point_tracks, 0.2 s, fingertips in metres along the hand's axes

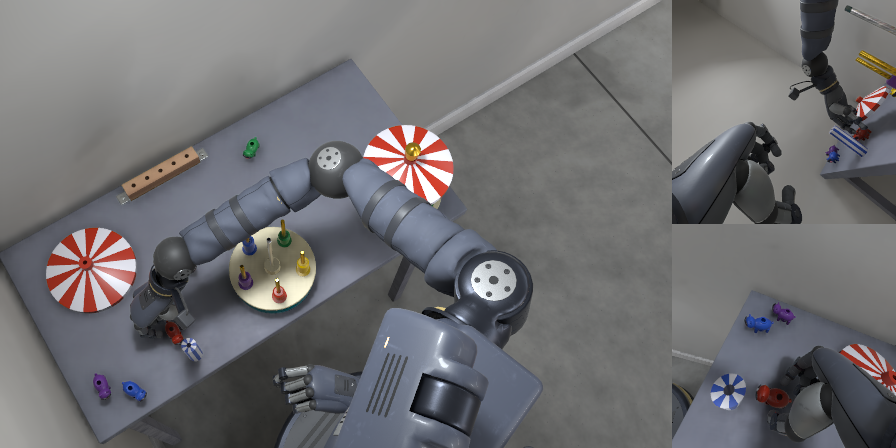R -318 199 1393, 22 45 86, -92 40 3, 22, tips 15 21 124, 15 72 125, 6 44 74, -10 40 66, -22 40 59. L -88 291 1262, -81 34 48, 59 50 64, 25, tips 16 -19 107, 17 -75 107, 6 -43 74, -10 -40 66, -21 -39 59. Base. Camera 2216, 4 -35 -94
0: (140.1, 304.9, 1.290)
1: (178.7, 322.8, 1.393)
2: (158.7, 331.4, 1.394)
3 thumb: (0.015, 0.021, 0.124)
4 index: (0.015, 0.072, 0.125)
5 middle: (0.006, 0.044, 0.074)
6 ring: (-0.010, 0.040, 0.066)
7 little: (-0.022, 0.040, 0.059)
10: (340.4, 374.4, 1.204)
11: (292.1, 395.5, 1.276)
12: (275.7, 386.4, 1.247)
13 thumb: (0.016, -0.019, 0.107)
14 index: (0.017, -0.075, 0.107)
15 middle: (0.006, -0.043, 0.074)
16 ring: (-0.010, -0.040, 0.066)
17 little: (-0.021, -0.039, 0.059)
base: (0.000, 0.000, 0.000)

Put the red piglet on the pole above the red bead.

0: (141.1, 306.1, 1.295)
1: (178.8, 324.3, 1.398)
2: (160.2, 332.1, 1.399)
3 thumb: (0.016, 0.025, 0.124)
4 index: (0.015, 0.069, 0.125)
10: (340.5, 374.3, 1.204)
11: (292.2, 395.4, 1.276)
12: (275.8, 386.4, 1.247)
13 thumb: (0.016, -0.020, 0.107)
14 index: (0.017, -0.074, 0.107)
15 middle: (0.006, -0.044, 0.074)
